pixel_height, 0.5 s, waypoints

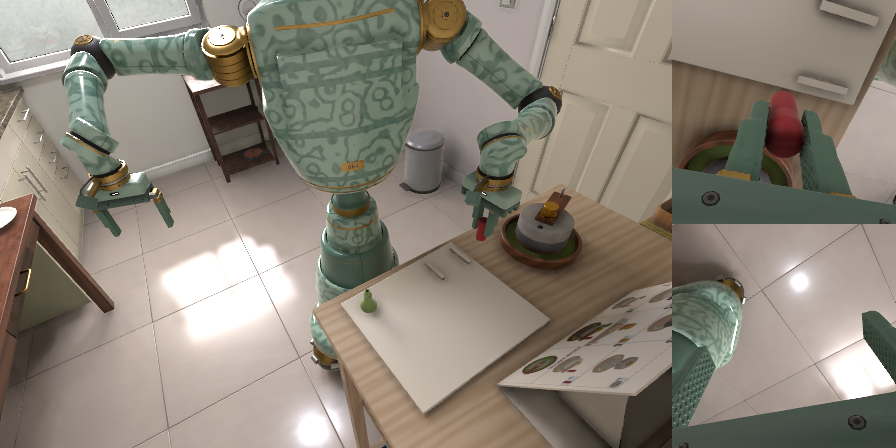R -494 484 604, 0 100 0, -99 0 -13, 110. L 270 576 606, -1 100 0, -54 0 84, 23. Base. Camera 738, -7 66 75, 99 11 0

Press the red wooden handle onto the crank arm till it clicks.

R141225253 L542185185501456500477
